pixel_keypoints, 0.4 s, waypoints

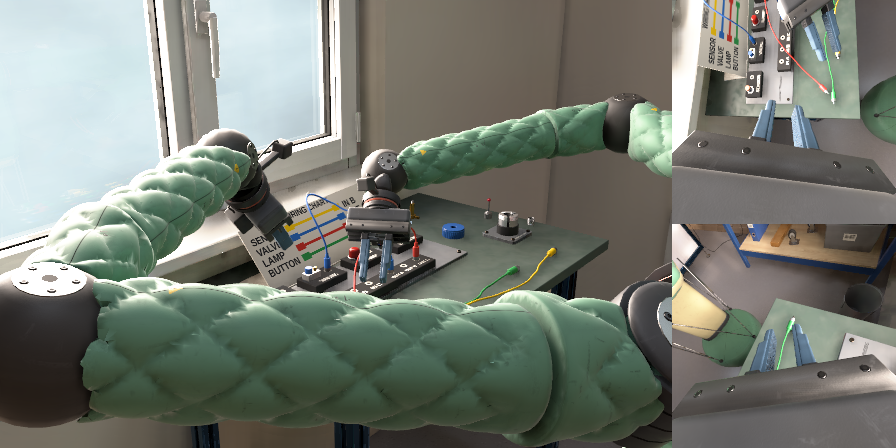R 65 87 1262, -13 87 -47, -98 -4 18, 24. L -91 18 1169, 29 50 81, 59 57 -57, 24. Camera 666, -2 -93 -35

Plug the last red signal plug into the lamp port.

R524549498536641498511641494 L407474491452525498429514494
